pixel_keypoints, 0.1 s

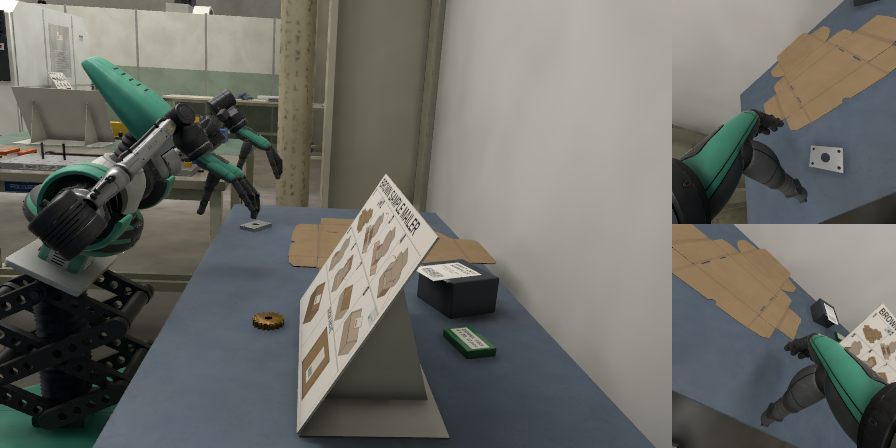R -241 -29 1218, -6 97 26, 100 4 6, 96, tips 15 -12 123, 21 106 124, 4 106 125, -13 107 122, -28 104 102. L -227 -144 1575, -6 97 26, -100 -4 -6, 96, tips 15 12 123, 21 -106 124, 4 -106 125, -13 -107 122, -28 -104 102. Base. Camera 1232, 6 -97 -26

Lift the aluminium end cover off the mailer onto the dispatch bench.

R392399500 L422365500401426502441429497t500495501i500505501m500506500r500506500l500504502 B500500500
